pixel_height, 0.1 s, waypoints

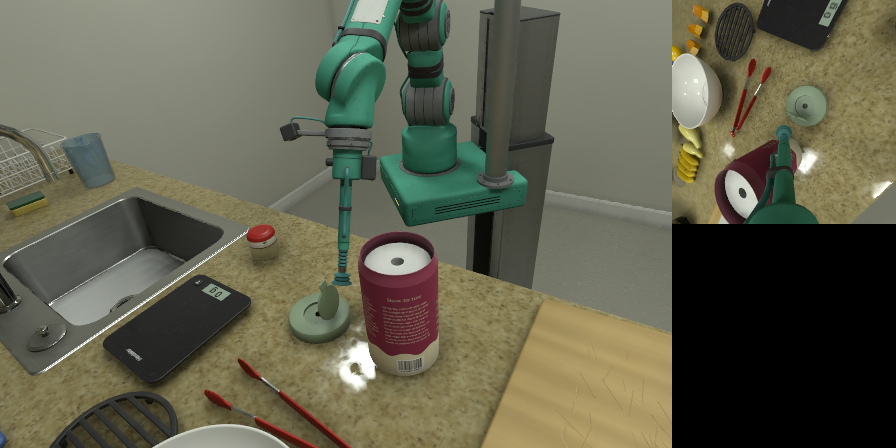R -48 434 522, -16 90 -41, -5 41 91, 40. Camera 533, -7 53 85, 99 13 0

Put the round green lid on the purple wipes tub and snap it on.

R336290079507500497500
